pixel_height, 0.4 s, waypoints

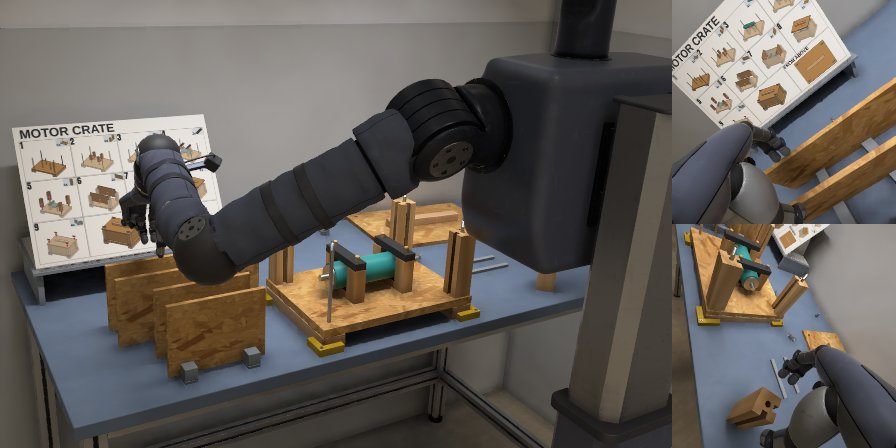R 532 536 1599, 1 100 0, -96 1 28, 62, tips 15 8 125, 24 85 125, 6 85 125, -10 40 66, -21 39 60. L -314 538 1308, 1 100 -1, 48 -1 -88, 58, tips 15 -10 125, 24 -83 126, 6 -83 125, -10 -40 66, -21 -39 60. Base. Camera 737, 2 35 94, 100 -4 0

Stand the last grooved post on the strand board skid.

R554217174501503501501t500500500i500500500m500500500r500500500l500500500 L154241200500500500501t500500500i500500500m500500500r500500500l500500500
